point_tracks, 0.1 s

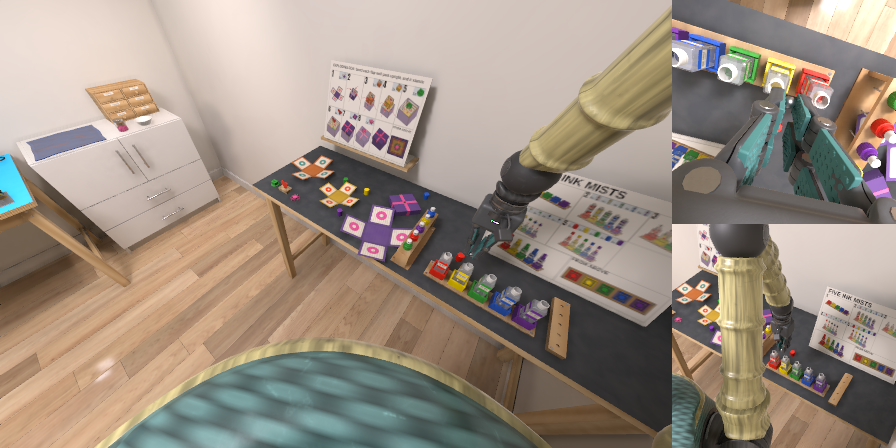R 363 61 584, 1 69 73, -78 -45 44, 10. Camera 623, 0 -69 -73
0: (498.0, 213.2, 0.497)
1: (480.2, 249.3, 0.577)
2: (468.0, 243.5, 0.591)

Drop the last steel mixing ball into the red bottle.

0: (478.7, 212.2, 0.527)
1: (462.0, 245.5, 0.610)
2: (454.4, 241.8, 0.619)
